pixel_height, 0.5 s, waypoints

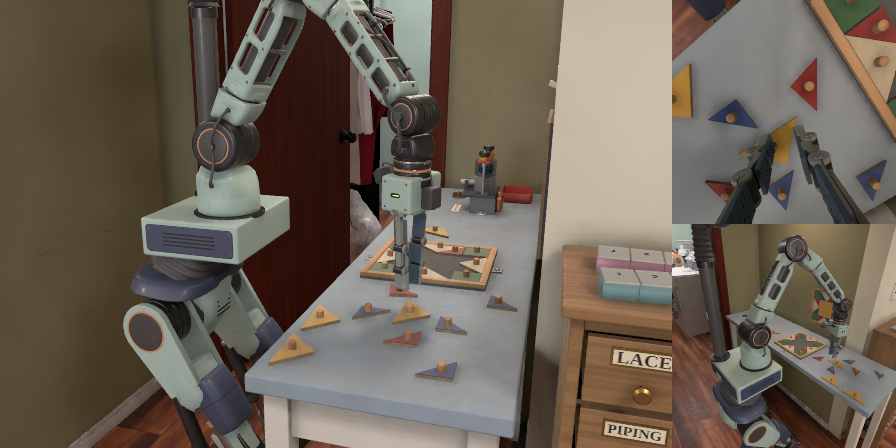R 127 397 1101, -1 100 1, 65 0 76, 28. Base. Camera 461, 0 27 96, 100 0 0

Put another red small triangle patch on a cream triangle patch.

R407299061499538499500 B500500500
